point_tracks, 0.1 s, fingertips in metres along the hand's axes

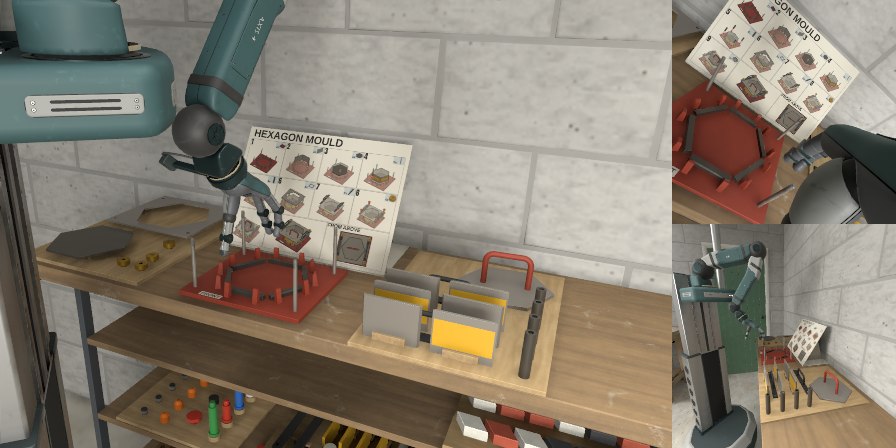R -150 25 1009, -3 94 35, 59 -27 76, 96, tips 15 -12 123, 21 106 124, 4 106 125. Base. Camera 553, 3 -94 -35
0: (246.8, 170.4, 0.967)
1: (223.9, 247.3, 0.965)
2: (270.8, 228.0, 1.054)
3 thumb: (0.015, -0.012, 0.123)
4 index: (0.021, 0.106, 0.124)
5 middle: (0.004, 0.106, 0.125)
base: (0.000, 0.000, 0.000)

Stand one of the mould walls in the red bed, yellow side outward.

0: (247.1, 170.5, 0.967)
1: (225.7, 246.7, 0.968)
2: (269.9, 228.6, 1.051)
3 thumb: (0.058, 0.021, 0.122)
4 index: (0.023, 0.121, 0.117)
5 middle: (0.004, 0.116, 0.123)
